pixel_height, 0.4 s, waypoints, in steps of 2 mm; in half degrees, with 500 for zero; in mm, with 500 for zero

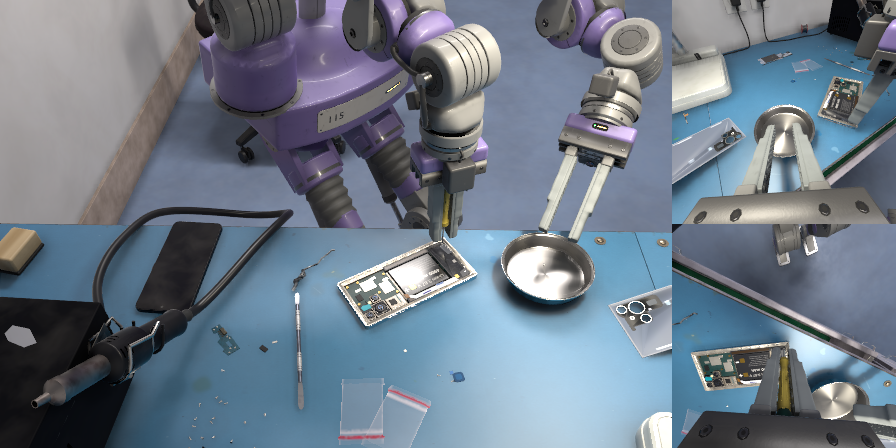R 100 569 560, 0 100 0, 96 0 26, 11. L 236 540 525, -45 54 -71, -84 0 54, 24. Camera 1365, -5 70 71, 100 7 0

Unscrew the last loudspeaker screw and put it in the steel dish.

R442230397500385500489 L560226412
